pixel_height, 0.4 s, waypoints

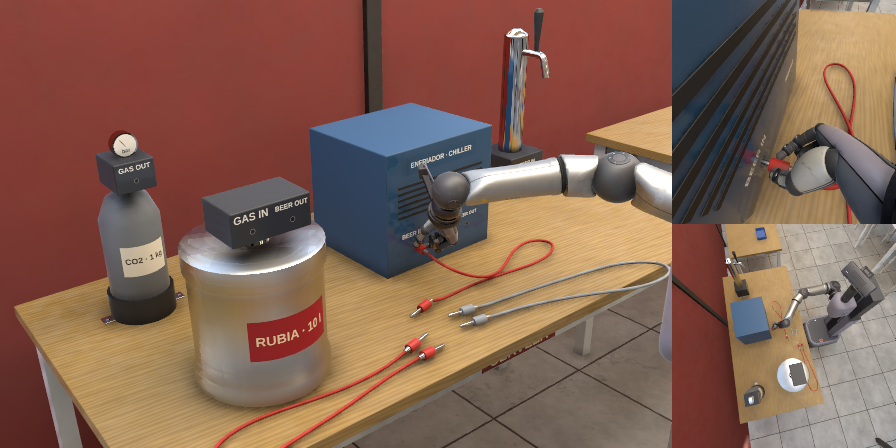R 149 679 1409, -64 68 36, 76 50 42, 3, tips 9 31 103, 13 56 105, 5 37 52, -9 37 46. Base. Camera 749, -2 41 91, 100 4 0

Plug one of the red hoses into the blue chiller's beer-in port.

R426248065500487500504t500497500i499502500m500500500r500500500 B500500500
